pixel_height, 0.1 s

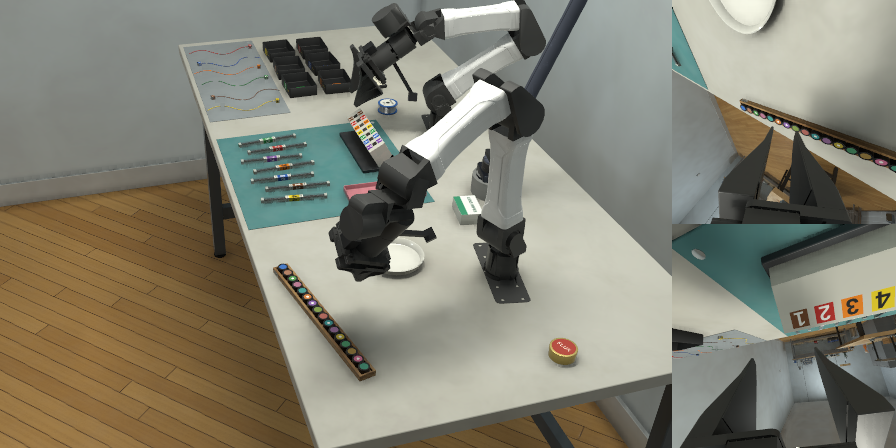R 61 904 1901, -80 59 -10, 14 1 -99, 75. L 53 920 1199, -51 82 26, 22 42 -88, 27. Camera 1011, 1 56 83, 100 -1 0

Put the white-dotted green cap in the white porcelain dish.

L342264092490528506500
